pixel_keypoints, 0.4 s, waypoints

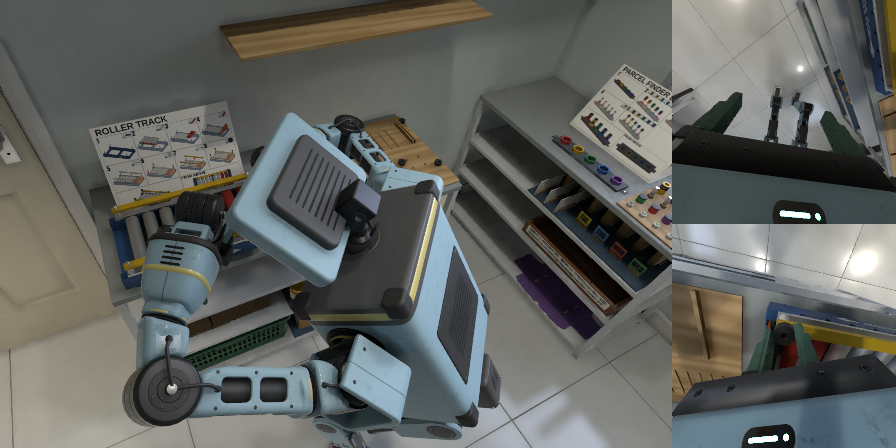R -195 -26 1330, -7 66 75, -63 56 -55, 29. L -261 114 960, -7 66 75, 31 -70 64, 110. Base. Camera 1880, 7 -66 -75

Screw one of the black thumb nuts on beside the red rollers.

R433443501441486492428486509 L372525500 B500500500
